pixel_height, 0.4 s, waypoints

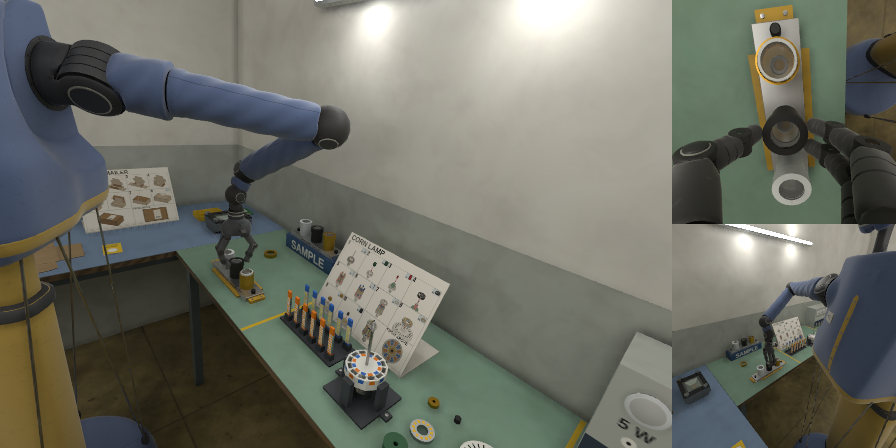R -328 638 1185, 1 100 0, -86 1 -50, 55, tips 0 -39 176, 15 38 178, -15 38 178. Base. Camera 730, 4 36 93, 100 -10 0

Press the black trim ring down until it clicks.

R236256102500500500501t500500500i500500500m500500500 B500500500
